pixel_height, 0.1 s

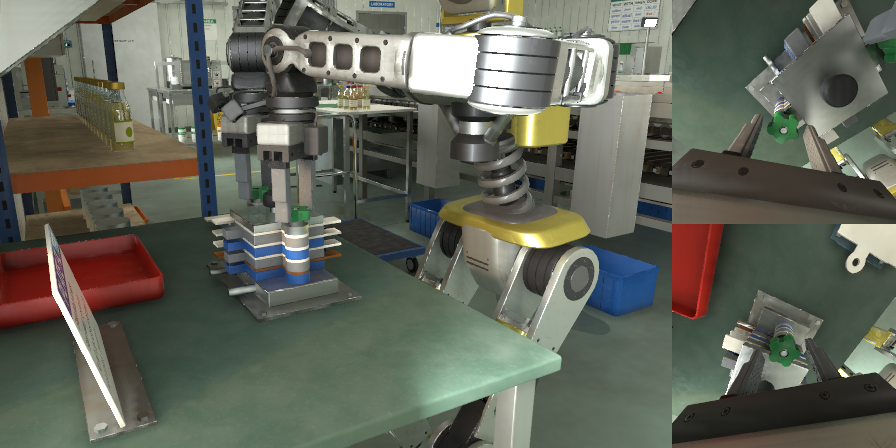R -131 191 899, 0 100 0, 42 0 91, 57. L -59 191 762, 0 100 0, 42 0 91, 57. Base. Camera 328, 0 27 96, 100 1 0

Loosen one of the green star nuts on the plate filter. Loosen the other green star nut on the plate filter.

R256189134500500500500 L295209134500500500500 B500500500
